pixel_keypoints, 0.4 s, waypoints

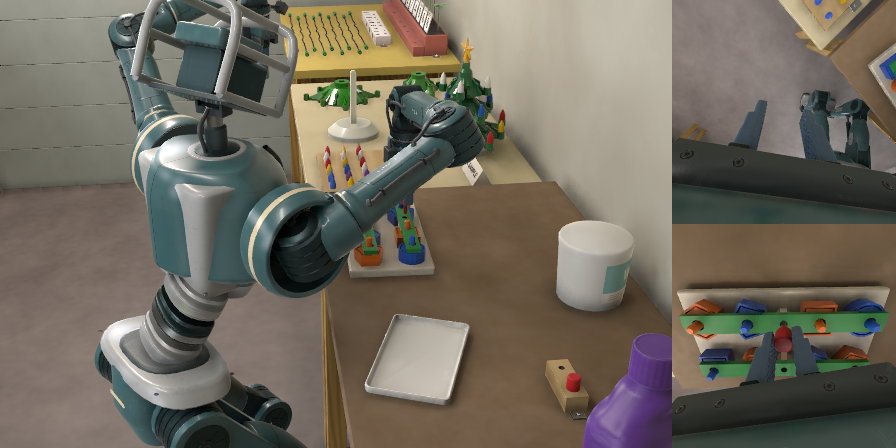R 145 -57 1816, 1 90 44, 27 42 -86, 20. L -179 -352 2009, 1 90 44, 59 36 -73, 40. Base. Camera 862, -1 -89 -45

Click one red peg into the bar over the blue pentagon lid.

R569380501566458496569463506 L419194500429276500415267500 B500499500
